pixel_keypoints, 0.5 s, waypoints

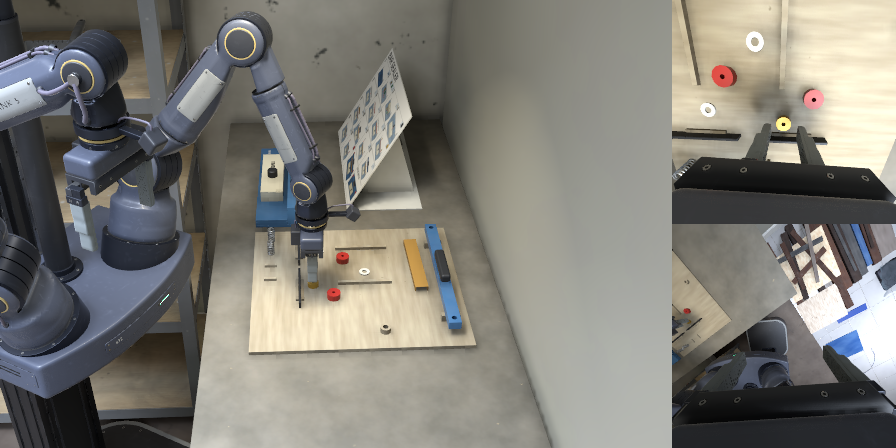R -295 -8 1106, -1 83 56, -45 50 -74, 110. L -50 101 1775, 0 82 57, 1 57 -82, 36. Base. Camera 1138, 0 -83 -56

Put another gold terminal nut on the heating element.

R270374500 L475517510 B500500500
